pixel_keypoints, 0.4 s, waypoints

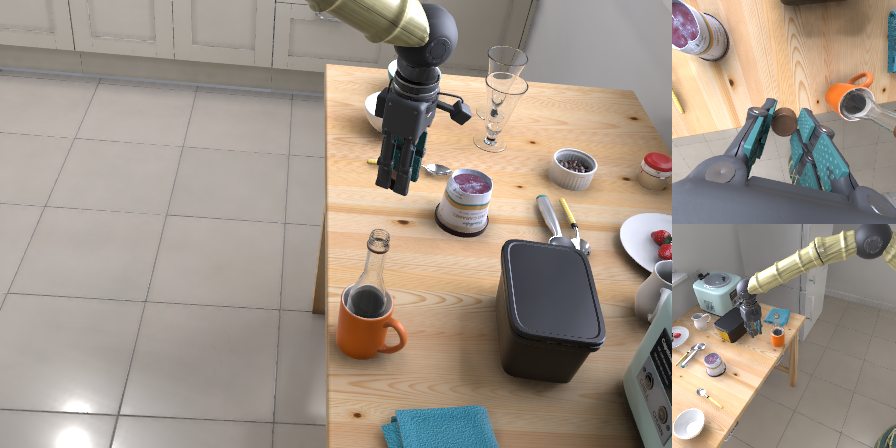R 96 -78 1166, -10 75 65, -44 55 -71, 30. Camera 906, 10 -75 -65

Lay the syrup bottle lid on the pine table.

R559438583551517568546528587
